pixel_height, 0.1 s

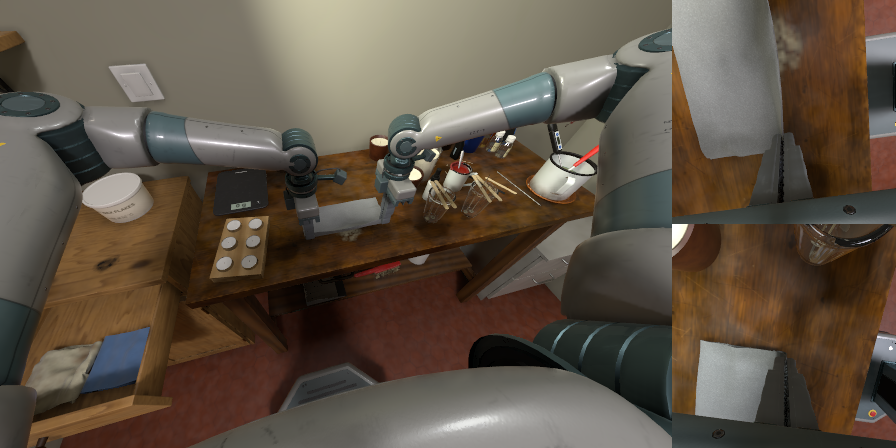R 145 504 437, 0 100 0, 25 0 -97, 2. L -75 505 380, 0 100 0, 25 0 -97, 2. Base. Head -14 50. Camera 677, 0 77 64, 100 0 0

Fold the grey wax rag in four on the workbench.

R384219169500500500498 L309235168500500500498 B500500500 E500500
